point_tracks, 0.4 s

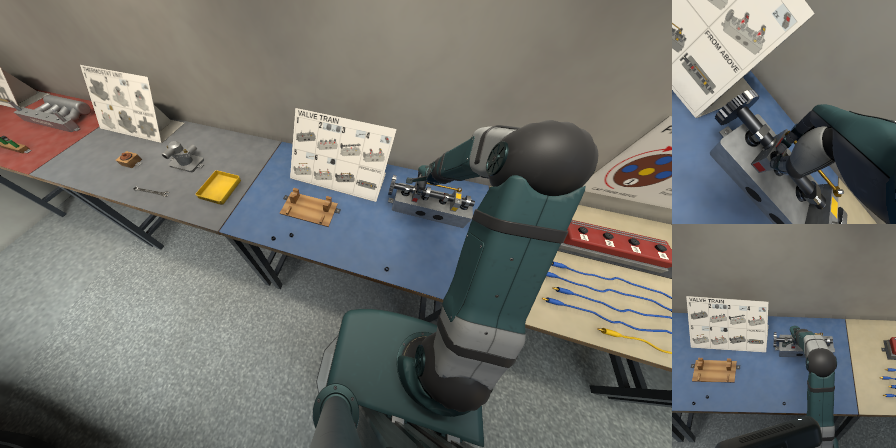R 316 -132 854, 4 55 83, 16 -83 54, 0, tips 14 35 124, 16 57 125, 6 44 65. Base. Camera 780, 0 -54 -84
0: (427.3, 164.0, 0.754)
1: (418.0, 190.3, 0.848)
2: (417.8, 186.3, 0.859)
3: (0.014, 0.035, 0.124)
4: (0.016, 0.057, 0.125)
5: (0.006, 0.044, 0.065)
base: (0.000, 0.000, 0.000)

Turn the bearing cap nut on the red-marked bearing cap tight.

0: (432.9, 165.2, 0.751)
1: (418.0, 190.3, 0.848)
2: (418.9, 186.6, 0.859)
3: (0.018, 0.055, 0.117)
4: (0.019, 0.040, 0.118)
5: (0.007, 0.045, 0.062)
